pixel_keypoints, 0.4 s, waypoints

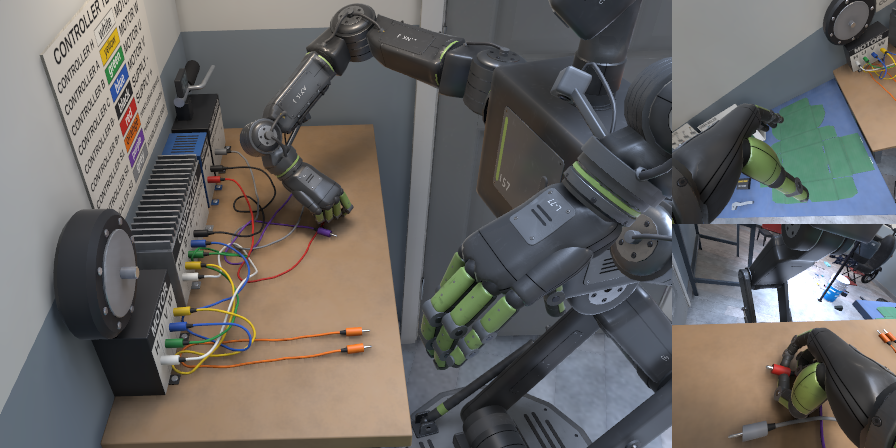R -8 -19 1255, 20 59 78, 82 34 -47, 1, tips 16 35 106, 21 56 108, 7 44 64, -10 41 58, -21 41 52. L 138 83 535, 2 78 63, 96 -18 19, 96, tips 15 12 123, 21 -106 124, 4 -106 125, -13 -107 122, -28 -104 102. Base. Camera 1634, -2 -78 -63

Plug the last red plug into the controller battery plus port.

R514425445512483450519486455t506520487i502481486m500500499r499501498l500501499 L679476500717619500595661500t500500500m500500500 B500500500
